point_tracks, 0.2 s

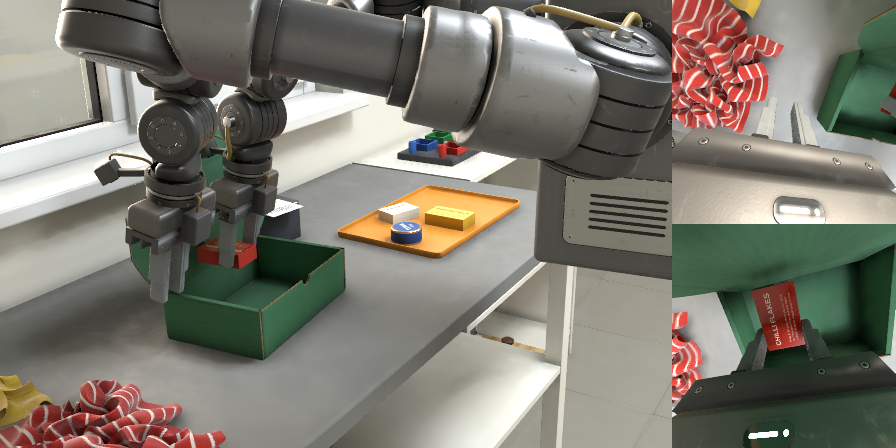R -144 40 1176, -14 89 43, 46 -32 83, 47. L -207 77 980, -15 89 42, 45 -32 83, 21. Base. Camera 547, -4 -94 -34
0: (244.7, 175.4, 1.125)
1: (223.8, 258.3, 1.149)
2: (249.6, 242.5, 1.204)
10: (172.9, 196.7, 0.929)
11: (177.0, 279.0, 0.997)
12: (155.9, 291.9, 0.963)
base: (0.000, 0.000, 0.000)

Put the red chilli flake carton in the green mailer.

0: (234.6, 198.1, 1.113)
1: (214.3, 281.2, 1.137)
2: (239.6, 264.7, 1.191)
10: (173.0, 196.3, 0.930)
11: (177.1, 278.6, 0.998)
12: (156.0, 291.5, 0.964)
